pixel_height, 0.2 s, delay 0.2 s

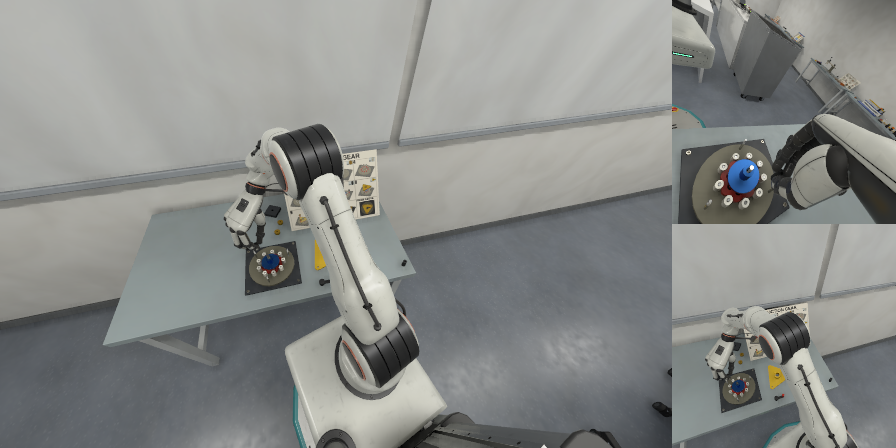R -292 677 471, -1 100 -6, -55 -5 -83, 5, tips 22 53 176, 34 79 178, 9 80 178, -15 61 80, -31 59 72. Camera 804, 0 77 64, 100 0 0

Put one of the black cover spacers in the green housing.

R250243106501508501495t500508498i499496498m499496498r500500500l501500500
